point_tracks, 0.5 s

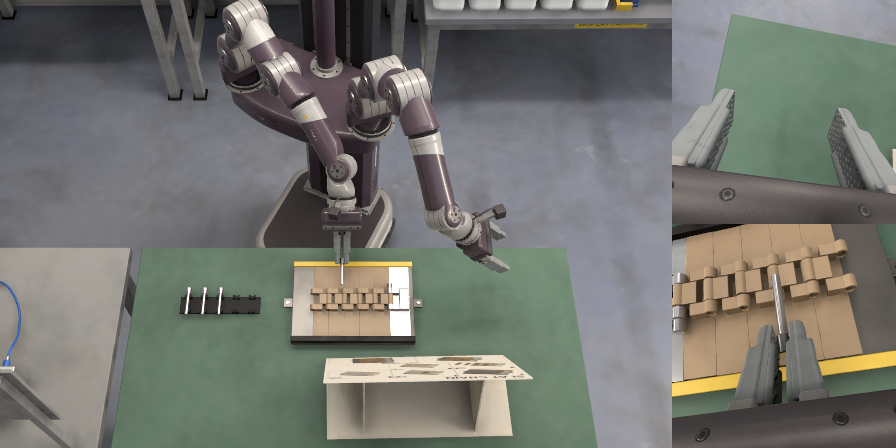R 15 84 1932, 1 97 23, -100 0 2, 11. L 385 65 1833, 69 38 62, -1 86 -51, 77. Base. Camera 1775, -2 -51 -86
0: (340.8, 209.5, 1.904)
1: (347.4, 257.0, 1.931)
2: (334.7, 257.0, 1.932)
10: (469.5, 231.7, 1.759)
11: (501.1, 269.1, 1.809)
12: (497.3, 232.8, 1.858)
base: (0.000, 0.000, 0.000)

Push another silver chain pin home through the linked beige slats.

0: (373.2, 208.0, 1.931)
1: (377.4, 254.9, 1.958)
2: (369.2, 255.0, 1.958)
10: (469.6, 231.7, 1.759)
11: (501.2, 269.1, 1.809)
12: (497.4, 232.7, 1.858)
